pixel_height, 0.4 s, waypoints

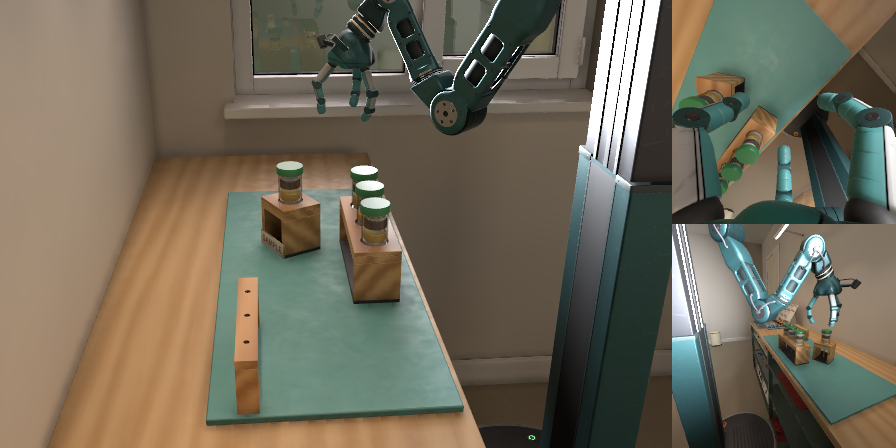R 25 435 1601, -8 100 5, 97 6 24, 89, tips 0 -53 153, 45 26 152, -46 26 152. Base. Camera 703, 0 40 92, 100 0 0

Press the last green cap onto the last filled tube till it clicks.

done
